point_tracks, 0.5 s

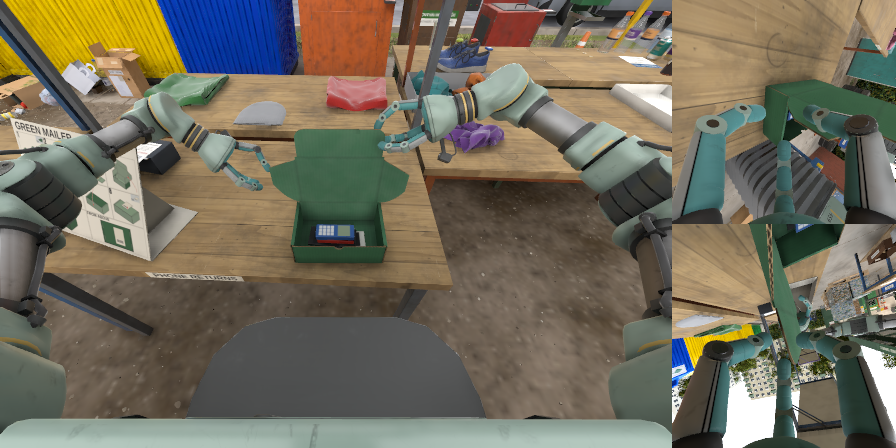R 108 -197 551, -90 21 38, -38 4 -92, 32, tips 0 -24 147, 21 12 146, -21 12 147. L -203 -121 646, 71 46 53, 56 -83 -3, 50, tips 0 33 146, 28 -16 146, -29 -16 146. Base. Head 0 50. Camera 1377, 0 -64 -77
0: (439.0, 115.7, 0.505)
1: (384.8, 138.9, 0.575)
2: (380.2, 132.3, 0.527)
3: (0.000, -0.024, 0.147)
4: (0.021, 0.012, 0.146)
5: (-0.021, 0.012, 0.147)
10: (214.4, 149.2, 0.582)
11: (265.7, 166.6, 0.645)
12: (251.1, 188.4, 0.647)
13: (0.000, 0.033, 0.146)
14: (0.028, -0.016, 0.146)
15: (-0.029, -0.016, 0.146)
base: (0.000, 0.000, 0.000)
head: (0.001, 0.872)

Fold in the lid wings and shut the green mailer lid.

0: (431.6, 119.9, 0.506)
1: (376.5, 135.9, 0.572)
2: (375.1, 143.2, 0.530)
3: (0.000, -0.025, 0.147)
4: (0.021, 0.013, 0.147)
10: (214.4, 149.2, 0.582)
11: (263.7, 169.5, 0.645)
12: (253.1, 185.4, 0.646)
13: (0.000, 0.026, 0.145)
14: (0.021, -0.012, 0.144)
15: (-0.021, -0.012, 0.144)
